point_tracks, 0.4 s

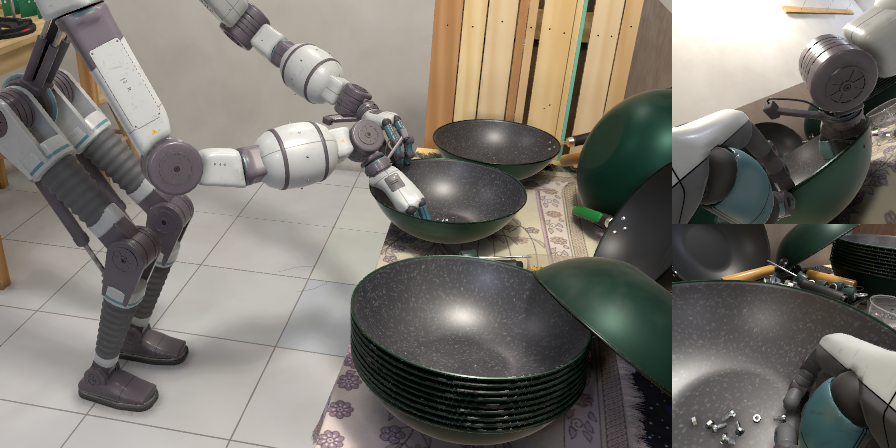R 203 15 1697, 39 75 53, 31 44 -84, 7, tips 24 38 133, 26 78 135, 9 55 93. L 155 -155 1811, 36 92 -16, -42 31 86, 0, tips 22 -55 151, 29 -72 154, 6 -73 153. Base. Camera 1347, 2 -89 -46
0: (404.0, 189.5, 1.633)
1: (419.1, 226.6, 1.709)
2: (423.9, 231.8, 1.686)
3: (0.024, 0.038, 0.133)
4: (0.026, 0.078, 0.135)
5: (0.009, 0.055, 0.093)
10: (379.5, 117.8, 1.830)
11: (395.1, 162.4, 1.819)
12: (399.0, 159.4, 1.802)
13: (0.022, -0.055, 0.151)
14: (0.029, -0.072, 0.154)
15: (0.006, -0.073, 0.153)
base: (0.000, 0.000, 0.000)

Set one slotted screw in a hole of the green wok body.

0: (415.9, 184.4, 1.637)
1: (419.6, 226.7, 1.708)
2: (425.9, 231.2, 1.687)
3: (0.024, 0.039, 0.134)
4: (0.026, 0.078, 0.136)
5: (0.009, 0.055, 0.092)
10: (379.5, 117.9, 1.830)
11: (395.1, 162.5, 1.820)
12: (399.0, 159.4, 1.802)
13: (0.024, -0.071, 0.144)
14: (0.029, -0.058, 0.148)
15: (0.007, -0.066, 0.151)
